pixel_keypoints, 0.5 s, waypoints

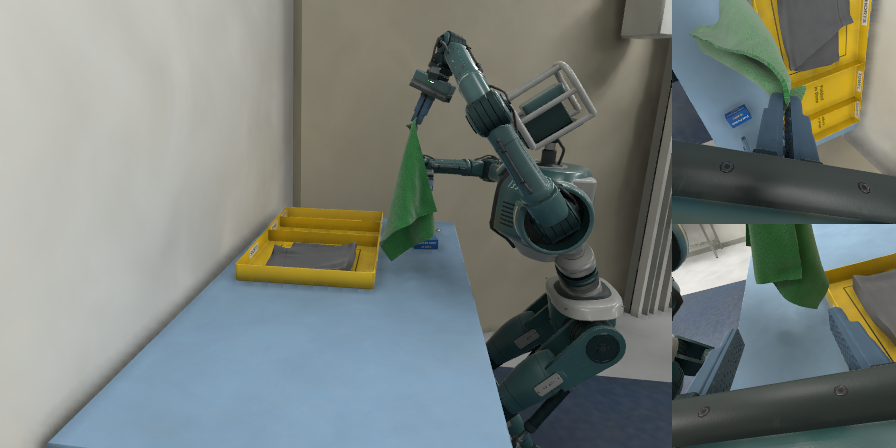R 264 -112 1764, -16 49 -86, -99 -7 15, 79. L 225 -290 1479, -37 85 37, -78 -50 38, 4. Base. Camera 555, 2 -96 -26

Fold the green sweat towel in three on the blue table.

R580425500 L598281499577342499580345499 B500500500
